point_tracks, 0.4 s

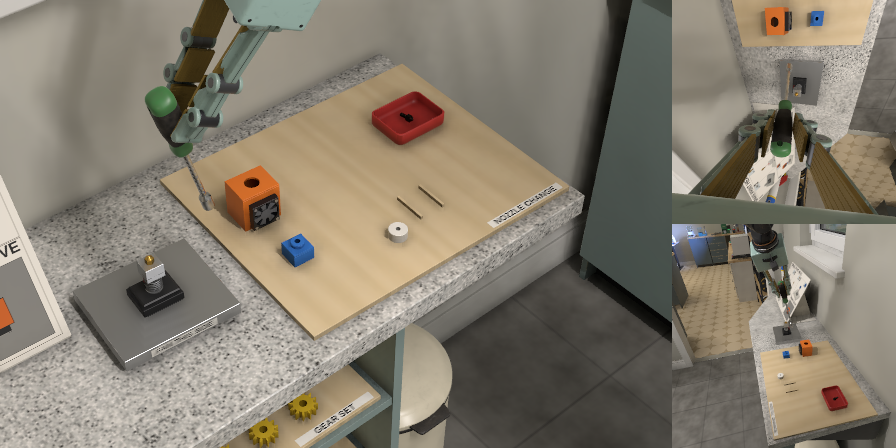R -163 -124 1214, -46 66 59, 44 75 -50, 32. Base. Camera 1053, -1 -72 -70
0: (229.2, 23.7, 1.144)
1: (175.5, 92.2, 1.227)
2: (193.4, 125.7, 1.201)
base: (0.000, 0.000, 0.000)

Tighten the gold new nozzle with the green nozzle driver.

0: (206.0, 29.1, 1.146)
1: (141.5, 108.0, 1.202)
2: (144.9, 119.5, 1.189)
